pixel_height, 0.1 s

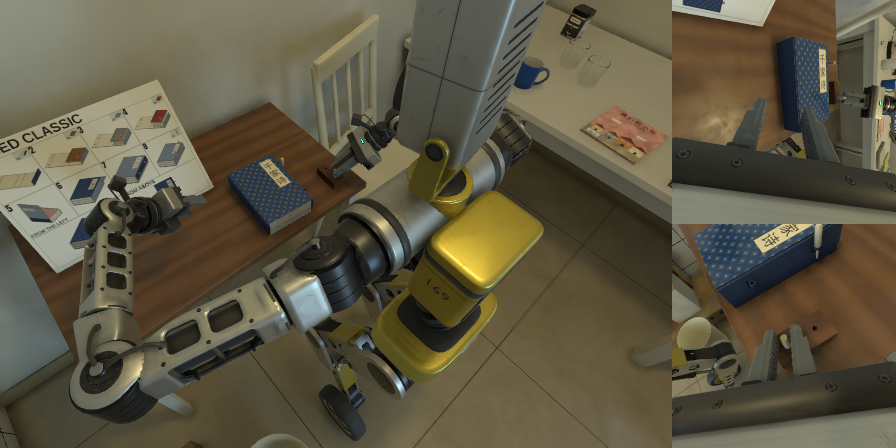R 48 762 722, -73 64 -24, -31 0 95, 16. L -282 675 508, 36 65 67, 75 -63 21, 40. Base. Camera 821, 5 82 57, 100 -6 0

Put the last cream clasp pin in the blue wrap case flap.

R336168059500500500485 L191205146 B500500500
